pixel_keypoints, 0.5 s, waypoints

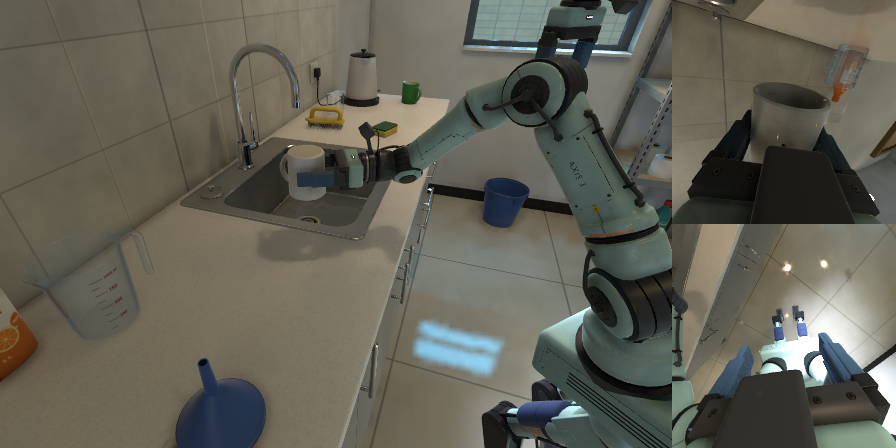R 440 -291 715, 0 83 55, 90 -24 36, 94. L -71 -114 755, -99 6 -9, 11 55 -83, 79. Camera 481, 0 -83 -55

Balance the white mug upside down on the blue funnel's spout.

R740178500 L499451264436492209424453220
